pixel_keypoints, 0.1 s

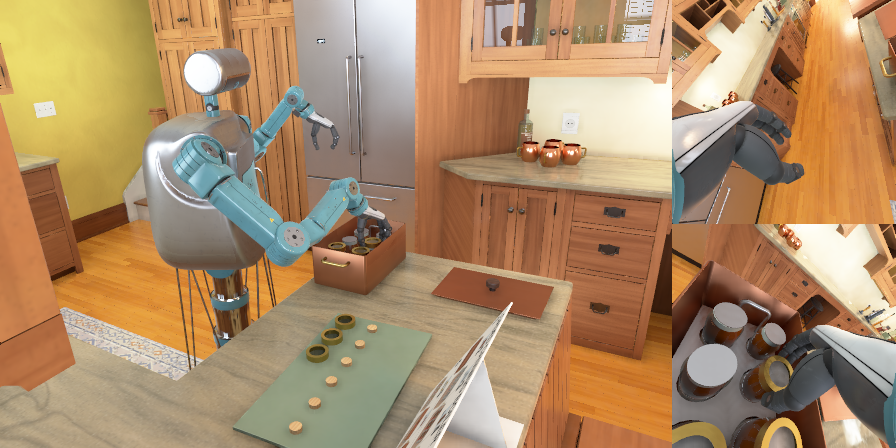R 117 55 1583, 5 93 36, 86 -22 46, 58, tips 15 10 124, 24 84 125, 6 84 125. L -43 -305 1957, 5 93 36, -99 10 -11, 44, tips 15 -18 124, 24 -76 125, 6 -76 126. Base. Camera 735, -5 -93 -36

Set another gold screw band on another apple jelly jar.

R535465497524524496547514498t500500500i500500500m500500500 L486337500479384500497382500t500500500i500500500 B500500500
